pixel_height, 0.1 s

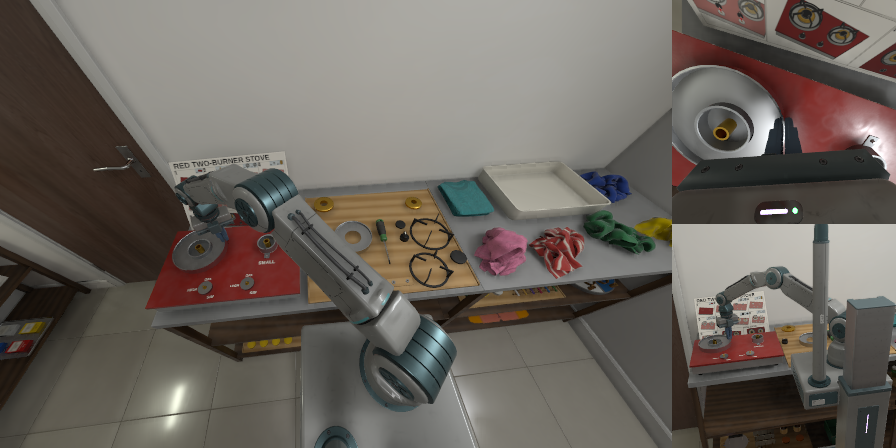R -402 657 470, -1 100 0, 87 1 49, 3. Base. Camera 759, 0 78 63, 100 0 0

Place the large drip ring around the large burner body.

R223237102500500500513 B500500500
